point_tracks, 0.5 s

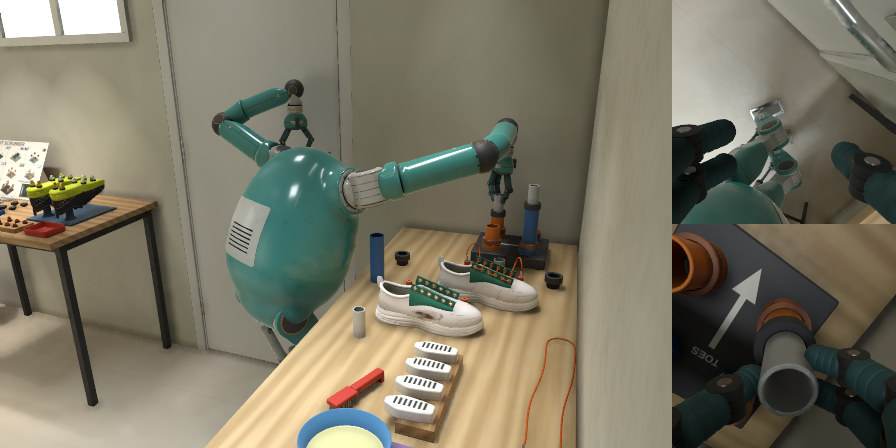R 557 -88 1824, 1 94 34, -25 -33 91, 23, tips 0 -20 145, 12 20 147, -12 20 146. L -149 -276 2059, 2 94 33, 97 -10 23, 57, tips 0 37 145, 12 -37 146, -12 -36 146. Base. Camera 710, -3 -95 -32
0: (502.2, 162.4, 1.783)
1: (502.2, 198.8, 1.804)
2: (495.6, 195.2, 1.844)
3: (0.000, -0.020, 0.145)
4: (0.012, 0.020, 0.147)
5: (-0.012, 0.020, 0.146)
10: (294.6, 119.5, 2.020)
11: (305.9, 150.3, 2.068)
12: (286.2, 151.7, 2.050)
13: (0.000, 0.037, 0.145)
14: (0.012, -0.037, 0.146)
15: (-0.012, -0.036, 0.146)
base: (0.000, 0.000, 0.000)

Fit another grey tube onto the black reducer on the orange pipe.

0: (501.9, 163.0, 1.784)
1: (502.5, 199.7, 1.802)
2: (494.9, 195.5, 1.847)
3: (0.000, -0.024, 0.145)
4: (0.012, 0.024, 0.147)
5: (-0.012, 0.023, 0.146)
10: (294.6, 119.5, 2.020)
11: (306.0, 150.3, 2.068)
12: (286.1, 151.7, 2.050)
13: (0.000, 0.038, 0.145)
15: (-0.012, -0.037, 0.147)
